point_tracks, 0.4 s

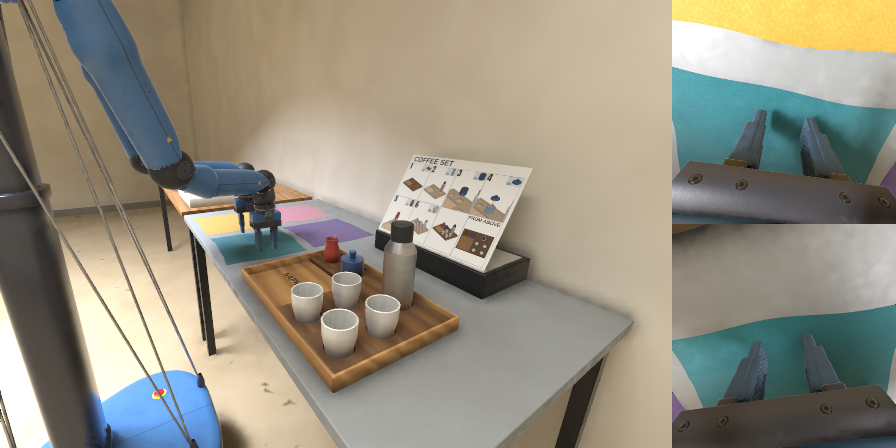R -238 76 1088, -2 96 29, -86 13 -49, 41. L -349 17 1271, -2 95 30, 86 -14 48, 40. Base. Camera 1233, 2 -95 -30
0: (264.1, 211.4, 1.053)
1: (274.2, 243.7, 1.103)
2: (257.0, 246.7, 1.073)
10: (245.8, 198.0, 1.235)
11: (255.2, 226.2, 1.285)
12: (240.3, 228.4, 1.256)
base: (0.000, 0.000, 0.000)

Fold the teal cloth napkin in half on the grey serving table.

0: (264.4, 216.6, 1.058)
1: (274.4, 248.5, 1.108)
2: (257.3, 251.6, 1.078)
10: (246.0, 202.5, 1.240)
11: (255.4, 230.4, 1.291)
12: (240.5, 232.7, 1.262)
